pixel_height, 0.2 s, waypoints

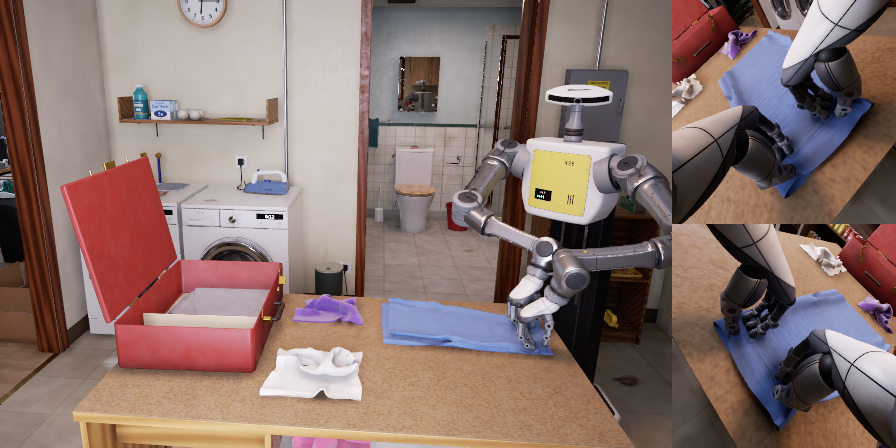R 588 708 1450, 23 97 2, -92 23 -30, 8, tips 17 39 134, 24 62 134, 6 64 134, -11 65 131. L 577 706 1342, 23 97 -3, 90 -23 -36, 13, tips 16 -36 134, 25 -65 135, 7 -66 135, -11 -64 132. Base. Camera 729, 0 27 96, 100 -1 0

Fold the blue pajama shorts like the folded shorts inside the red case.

R528325018501500496498t500501501i501499501m500497501r500496500 L538343019498500496493t501497500i499505500m499505500r500503500 B500500500
